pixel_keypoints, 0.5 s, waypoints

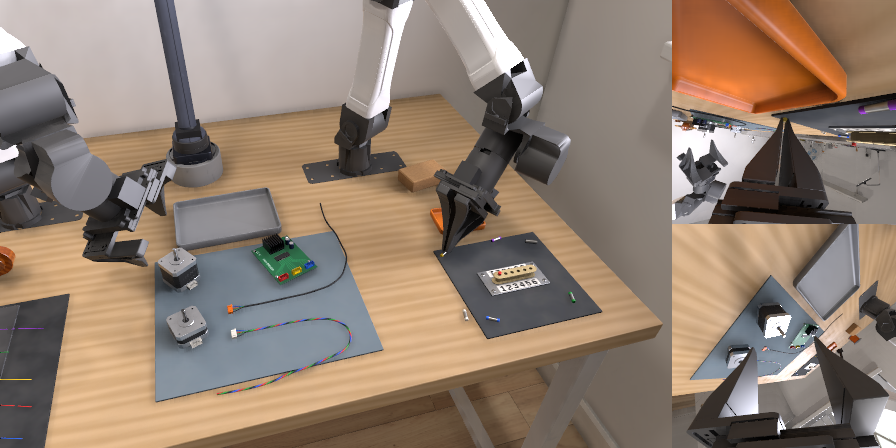R -257 17 710, 52 45 72, 19 -89 42, 75. L 178 34 818, -51 86 3, 71 45 -54, 4. Camera 1362, 0 -77 -64

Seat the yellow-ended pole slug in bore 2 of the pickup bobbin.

R236452500 L648424496617529497607521490
